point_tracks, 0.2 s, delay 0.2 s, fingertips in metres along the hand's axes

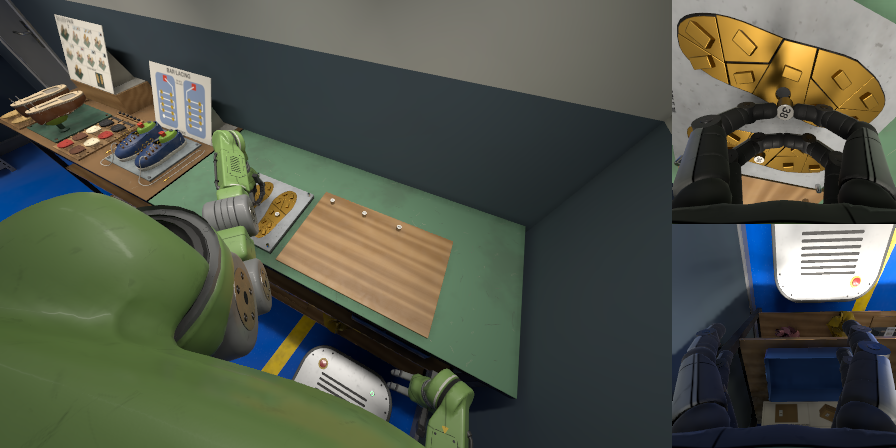R 240 507 681, 0 58 81, -89 -37 26, 126, tips 18 -74 147, 18 74 147, -18 74 147, -18 -74 147. L -310 -92 885, 5 59 81, 16 -80 57, 12, tips 18 15 131, 18 -14 131, -18 -6 129, -18 5 130. Base. Head 27 54. Camera 1535, 0 -58 -81
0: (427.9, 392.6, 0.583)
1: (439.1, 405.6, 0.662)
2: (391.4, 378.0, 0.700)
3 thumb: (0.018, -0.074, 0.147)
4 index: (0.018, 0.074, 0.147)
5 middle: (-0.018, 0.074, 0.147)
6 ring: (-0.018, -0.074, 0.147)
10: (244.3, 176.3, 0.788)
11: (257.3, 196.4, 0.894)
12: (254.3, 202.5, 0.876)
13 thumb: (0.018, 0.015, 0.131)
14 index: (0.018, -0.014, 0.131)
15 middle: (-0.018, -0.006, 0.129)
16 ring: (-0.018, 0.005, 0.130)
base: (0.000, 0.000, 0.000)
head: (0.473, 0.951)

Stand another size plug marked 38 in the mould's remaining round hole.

0: (428.1, 392.6, 0.584)
1: (439.2, 405.5, 0.662)
2: (391.5, 378.0, 0.700)
10: (244.5, 178.6, 0.797)
11: (256.6, 199.3, 0.900)
12: (254.8, 203.1, 0.888)
13 thumb: (0.018, 0.006, 0.126)
14 index: (0.018, -0.001, 0.124)
15 middle: (-0.018, 0.003, 0.123)
16 ring: (-0.018, -0.005, 0.123)
